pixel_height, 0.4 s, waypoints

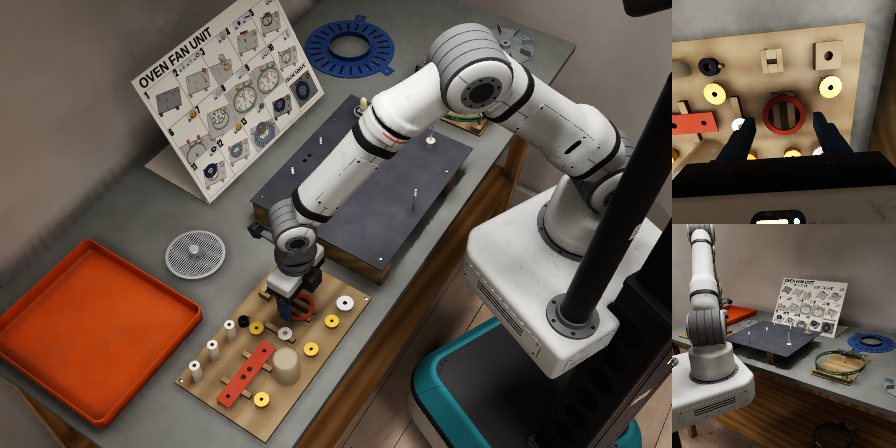R -68 1124 700, 0 100 0, 55 0 84, 70. Base. Camera 1170, 0 79 61, 100 0 0

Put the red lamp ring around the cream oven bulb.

R298303028500500500494 B500500500
